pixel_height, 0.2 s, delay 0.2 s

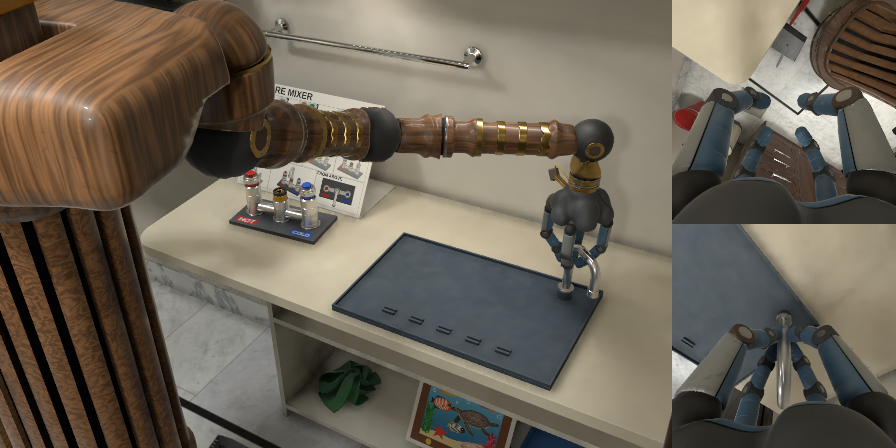R 437 949 1292, -2 100 5, 87 4 -50, 15, tips 0 -17 179, 18 0 180, 0 18 180, -18 0 179. L -533 791 1471, 0 100 0, 77 0 -63, 60, tips 0 40 179, 39 0 179, 0 -40 179, -40 0 179. Base. Camera 1067, -3 54 84, 100 6 0

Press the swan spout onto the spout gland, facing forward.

R570255121500500500485t500528483i463500474m500466474r537500474 L121176276500500500499i500500500m500500500r500500500 B500500500
